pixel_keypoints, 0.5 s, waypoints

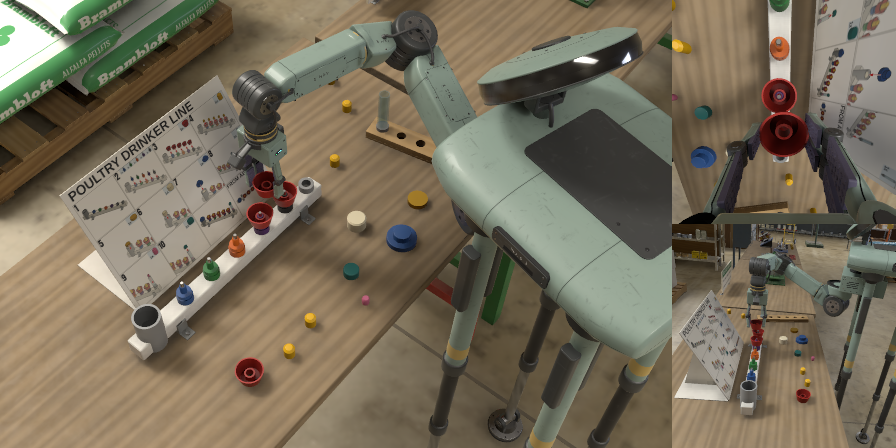R -141 -85 1782, 0 61 80, -77 -50 39, 52. Base. Camera 1528, 0 -61 -79

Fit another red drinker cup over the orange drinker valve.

R393430473410501475387478473
